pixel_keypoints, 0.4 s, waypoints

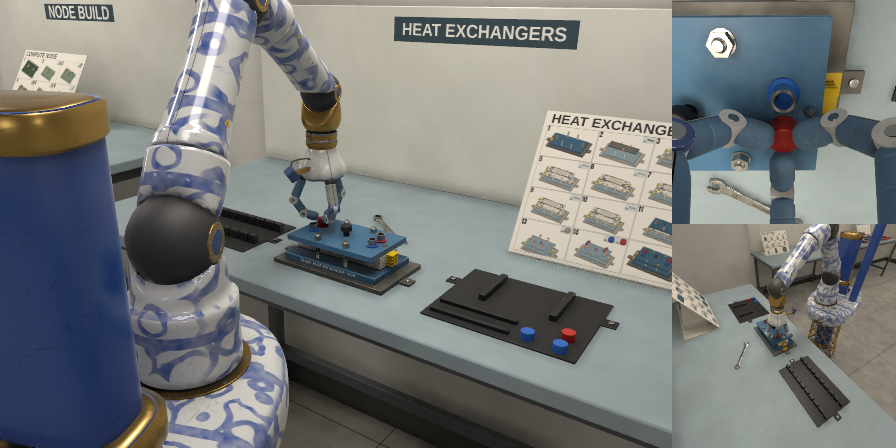R -26 -8 1218, 1 93 36, -39 -33 86, 15, tips 0 -16 131, 14 7 131, -14 6 131. Base. Camera 496, -1 -94 -35

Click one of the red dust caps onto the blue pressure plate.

R485406501488498502484491498t500500500i500499499m500499499
